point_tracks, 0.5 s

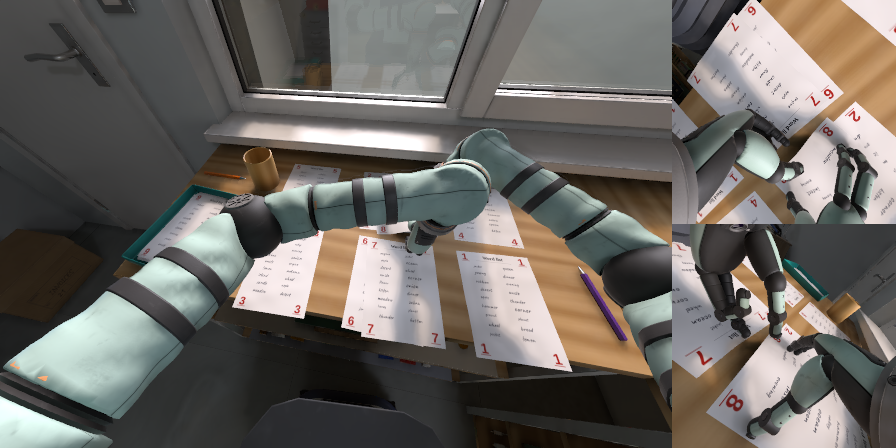R 179 -11 555, 0 71 70, -99 -9 10, 81, tips 13 -17 99, 17 95 100, 4 100 99. L 163 15 495, 12 -20 97, 6 -98 -21, 17, tips 13 -19 105, 13 -59 106, 5 -37 62. Base. Head 6 36. Camera 451, -3 -59 -80
0: (420.1, 177.1, 0.470)
1: (428.2, 220.3, 0.550)
2: (386.7, 216.7, 0.560)
3: (0.013, -0.017, 0.099)
4: (0.017, 0.095, 0.100)
5: (0.004, 0.100, 0.099)
10: (423.2, 245.9, 0.378)
11: (409.9, 221.7, 0.491)
12: (407.7, 237.8, 0.499)
13: (0.013, -0.019, 0.105)
14: (0.013, -0.059, 0.106)
15: (0.005, -0.037, 0.062)
base: (0.000, 0.000, 0.000)
head: (0.107, 0.628)

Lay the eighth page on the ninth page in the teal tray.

0: (418.3, 178.0, 0.472)
1: (427.0, 221.0, 0.551)
2: (385.5, 217.5, 0.561)
3: (0.013, -0.009, 0.102)
4: (0.017, 0.090, 0.102)
5: (0.004, 0.095, 0.101)
10: (423.2, 245.7, 0.378)
11: (409.9, 221.5, 0.491)
12: (407.7, 237.8, 0.499)
13: (0.013, -0.018, 0.105)
14: (0.013, -0.059, 0.105)
